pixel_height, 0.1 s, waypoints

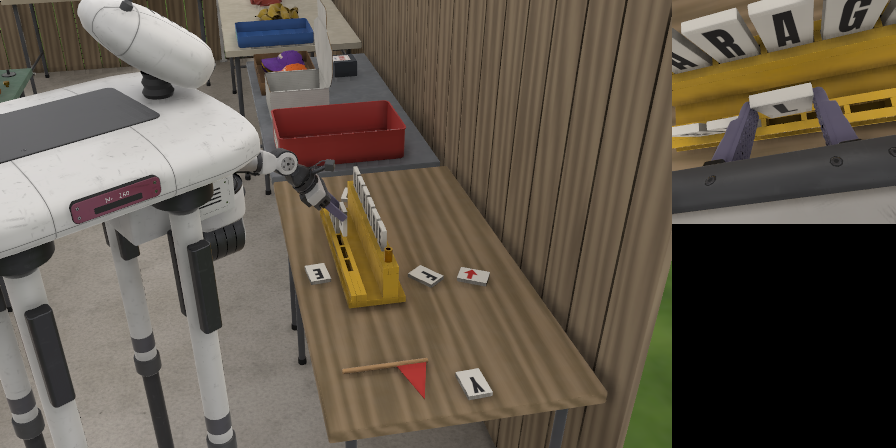R -8 970 1725, 65 75 15, 20 3 -98, 55. Base. Camera 1120, -1 51 86, 100 2 0

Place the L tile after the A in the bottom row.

R336215127503502501490 B500500500
